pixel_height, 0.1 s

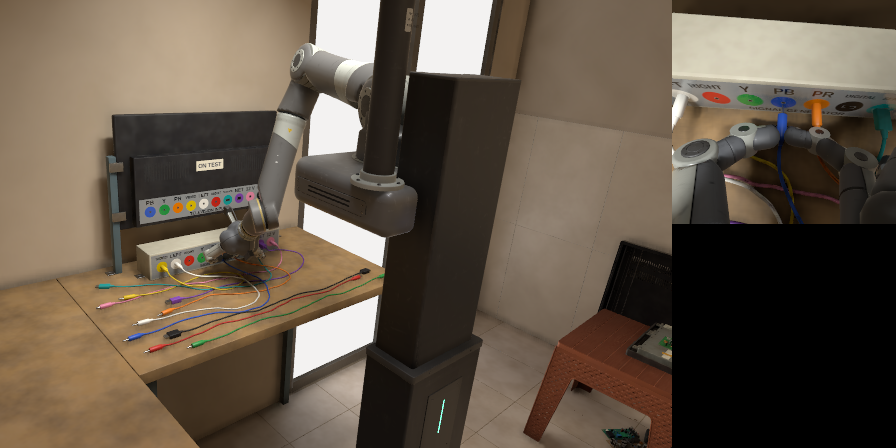R -290 634 1431, -49 71 51, 72 0 69, 4, tips 0 -17 158, 30 126 155, 0 10 161, -30 126 156. Base. Camera 675, 3 33 94, 100 -8 0

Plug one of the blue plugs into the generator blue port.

R220256040500500500496t500521486i500500500m500468473r500500500 B500500500
